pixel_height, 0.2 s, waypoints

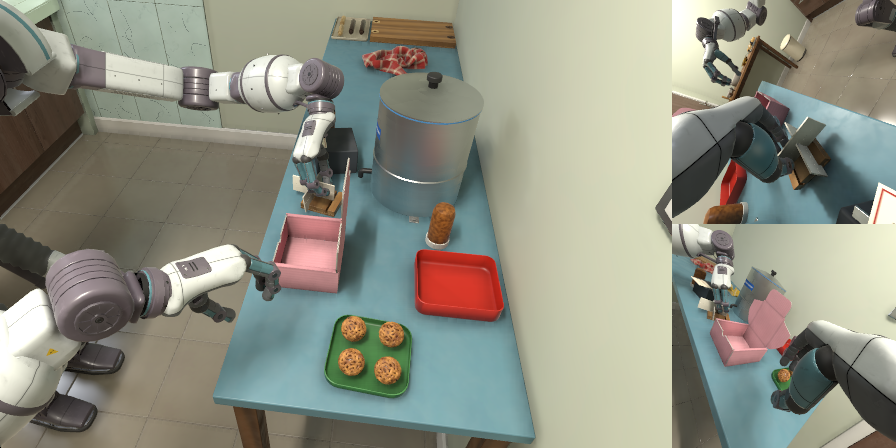R -127 602 464, 31 93 21, 77 -37 51, 48, tips 21 24 153, 30 92 154, 6 93 154. L -6 701 895, 36 91 -20, 45 2 89, 18, tips 22 -39 153, 30 -77 154, 6 -77 155. Base. Camera 759, 2 68 73, 100 -4 0

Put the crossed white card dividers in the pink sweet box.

R243299156501501500499t500500500m500500500 L322175086500500500501t500500501i500499500m500499500 B499500500
